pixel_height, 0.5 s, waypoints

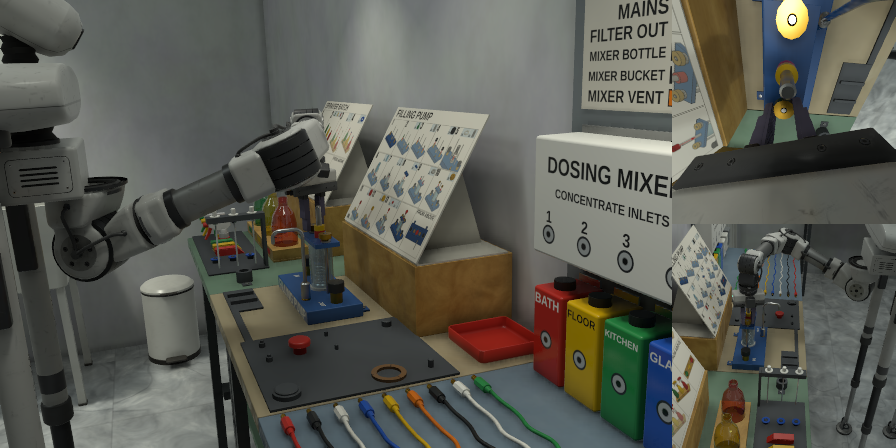R -67 326 1408, 0 100 0, -82 0 -58, 25. Base. Camera 485, -1 23 97, 100 5 0

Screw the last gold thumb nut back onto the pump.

R313223159500636500475 B500500500
